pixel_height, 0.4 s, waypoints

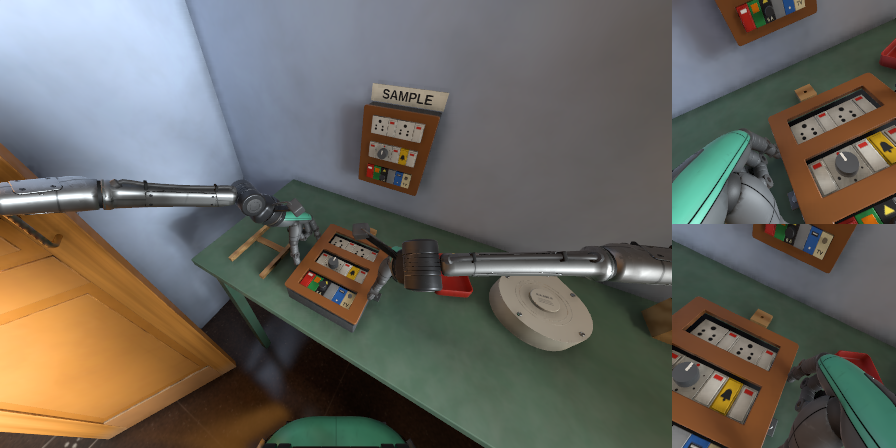R 104 460 290, -30 95 2, 50 14 86, 62, tips 15 -5 124, 15 100 125, 6 44 74, -10 41 66, -22 39 59. L -75 463 387, 19 95 -26, -47 -14 -87, 61, tips 15 4 124, 15 -100 125, 6 -43 75, -10 -40 66, -21 -39 60. Base. Head 0 38. Camera 537, 0 70 72, 100 0 0

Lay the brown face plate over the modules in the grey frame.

R378278075500499500499t500500500i503499501m500500500r500500500l500500500 L308248071500501500499t500500501i503502500m500500500r500500500l501500500 B500500500
